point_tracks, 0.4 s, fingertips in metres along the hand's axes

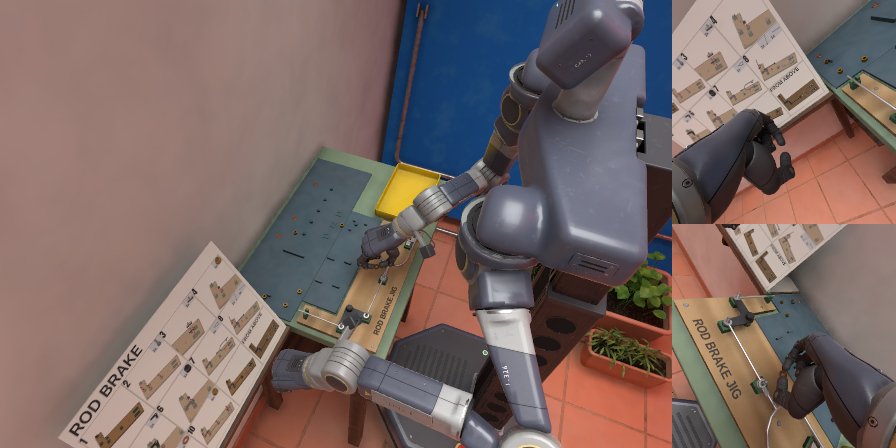R 101 110 1161, -2 65 76, -99 7 -8, 3, tips 18 33 106, 19 58 108, 6 45 63, -10 42 57, -22 42 51. L -80 325 958, 1 64 77, 92 30 -26, 3, tips 18 -34 106, 18 -60 108, 7 -44 74, -10 -40 66, -22 -39 60. Base. Camera 1005, 0 -65 -76
0: (378.9, 236.8, 1.070)
1: (379.2, 265.9, 1.162)
2: (370.2, 266.6, 1.161)
3 thumb: (0.018, 0.033, 0.106)
4 index: (0.019, 0.058, 0.108)
5 middle: (0.006, 0.045, 0.063)
6 ring: (-0.010, 0.042, 0.057)
7 little: (-0.022, 0.042, 0.051)
10: (292.5, 353.8, 0.867)
11: (302.0, 380.3, 0.955)
12: (292.0, 375.9, 0.962)
13 thumb: (0.018, -0.034, 0.106)
14 index: (0.018, -0.060, 0.108)
15 middle: (0.007, -0.044, 0.074)
16 ring: (-0.010, -0.040, 0.066)
17 little: (-0.022, -0.039, 0.060)
base: (0.000, 0.000, 0.000)

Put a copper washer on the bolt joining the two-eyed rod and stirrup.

0: (384.8, 241.1, 1.067)
1: (384.3, 270.1, 1.159)
2: (376.5, 270.7, 1.158)
3 thumb: (0.018, 0.038, 0.104)
4 index: (0.019, 0.053, 0.105)
6 ring: (-0.010, 0.044, 0.056)
10: (292.6, 353.8, 0.866)
11: (302.0, 380.3, 0.955)
12: (292.0, 375.9, 0.961)
14 index: (0.019, -0.061, 0.108)
16 ring: (-0.010, -0.041, 0.065)
